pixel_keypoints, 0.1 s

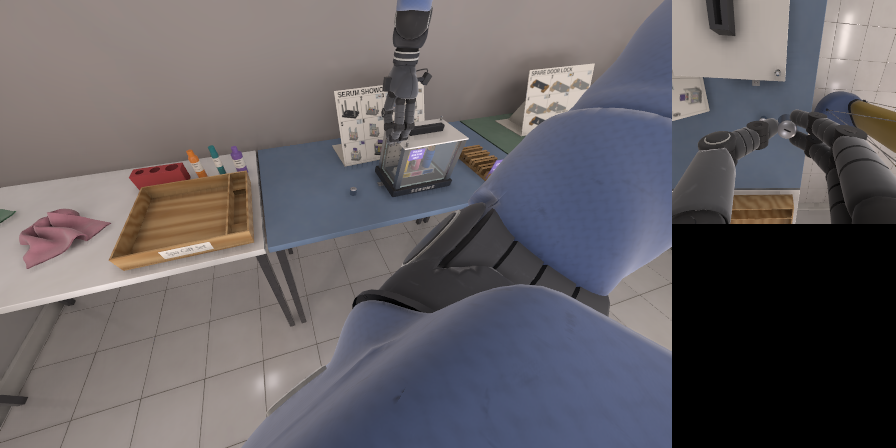R 172 -271 681, 1 70 71, 27 69 -68, 13, tips 0 -18 176, 15 17 178, -15 18 178. Base. Head -47 48. Camera 592, 0 -66 -75

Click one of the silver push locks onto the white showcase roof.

R578280492567347487570351500t500519492i500484494m500485494 B500500500
